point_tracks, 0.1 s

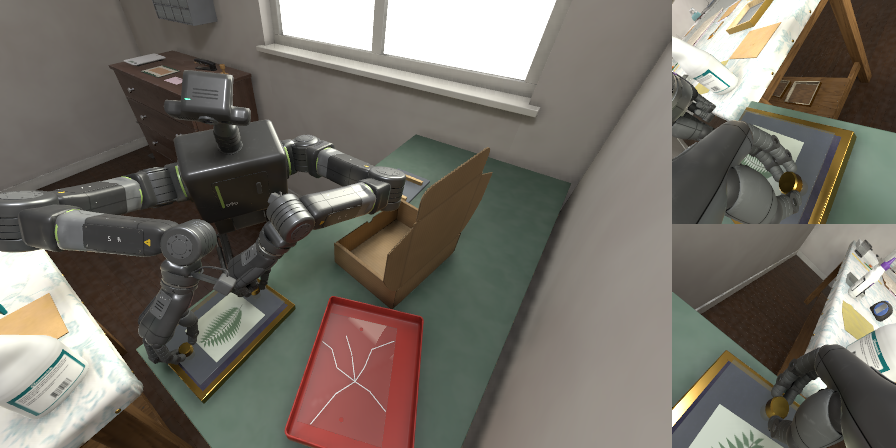R -293 238 588, 2 73 68, -56 57 -60, 17, tips 13 31 124, 24 62 125, 7 63 125, -10 42 57, -22 41 52. L -186 143 690, 1 73 68, 96 -20 19, 16, tips 16 -31 124, 24 -62 125, 6 -62 125, -10 -41 57, -21 -40 52. Base. Camera 605, -1 -73 -68
0: (157.5, 313.4, 0.506)
1: (191.5, 338.6, 0.599)
2: (175.2, 354.1, 0.577)
3: (0.013, 0.031, 0.124)
4: (0.024, 0.062, 0.125)
5: (0.007, 0.063, 0.125)
6: (-0.010, 0.042, 0.057)
7: (-0.022, 0.041, 0.052)
10: (241.1, 250.7, 0.608)
11: (261.1, 284.0, 0.694)
12: (244.9, 287.9, 0.687)
13: (0.016, -0.031, 0.124)
14: (0.024, -0.062, 0.125)
15: (0.006, -0.062, 0.125)
16: (-0.010, -0.041, 0.057)
17: (-0.021, -0.040, 0.052)
base: (0.000, 0.000, 0.000)

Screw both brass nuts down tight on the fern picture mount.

0: (158.2, 313.1, 0.506)
1: (189.4, 343.1, 0.592)
2: (177.7, 348.7, 0.584)
3: (0.016, 0.047, 0.119)
4: (0.022, 0.055, 0.122)
5: (0.006, 0.055, 0.122)
6: (-0.010, 0.042, 0.056)
7: (-0.021, 0.041, 0.051)
10: (240.7, 250.5, 0.608)
11: (257.4, 286.5, 0.688)
12: (248.2, 285.3, 0.691)
13: (0.016, -0.048, 0.119)
14: (0.023, -0.053, 0.122)
15: (0.005, -0.056, 0.122)
16: (-0.010, -0.041, 0.056)
17: (-0.021, -0.041, 0.051)
